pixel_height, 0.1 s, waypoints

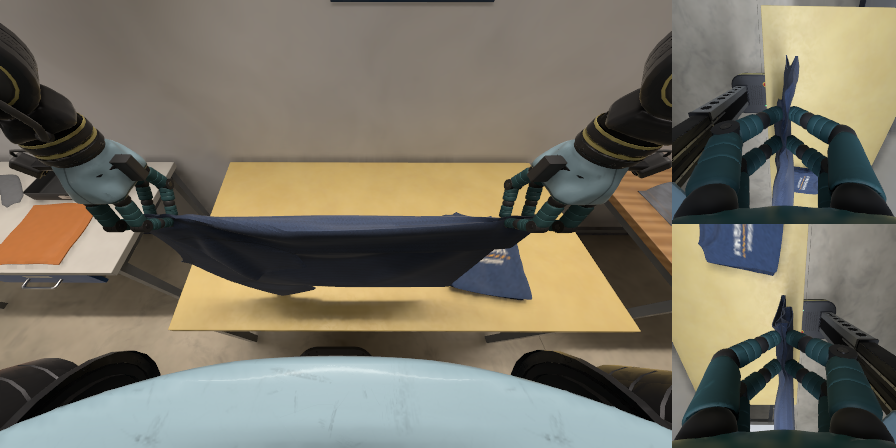R 301 302 205, 1 100 1, 0 1 -100, 2, tips 18 -10 129, 19 9 129, -19 8 129, -19 -10 130. L -291 301 206, 0 100 0, 0 0 100, 2, tips 19 10 129, 19 -8 128, -19 -8 129, -19 8 129. Base. Head 0 57. Camera 831, 0 84 54, 100 0 0

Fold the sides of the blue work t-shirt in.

R524223530499500501498t500525485i500465473m500464472r500537472 L153222531500500500498t501475484i500535473m500535474r500465473 B500501500 E499500
